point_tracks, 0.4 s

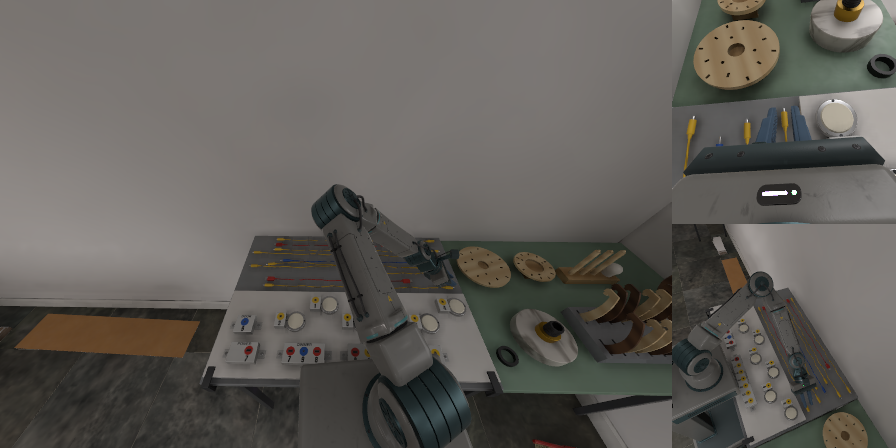R 425 207 828, 73 50 46, -2 69 -72, 20. Base. Camera 785, 0 -72 -69
0: (432.6, 265.5, 0.773)
1: (448.0, 274.4, 0.842)
2: (451.8, 283.8, 0.814)
base: (0.000, 0.000, 0.000)

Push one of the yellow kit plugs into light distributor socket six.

0: (432.2, 270.3, 0.790)
1: (447.3, 278.3, 0.861)
2: (450.9, 287.7, 0.832)
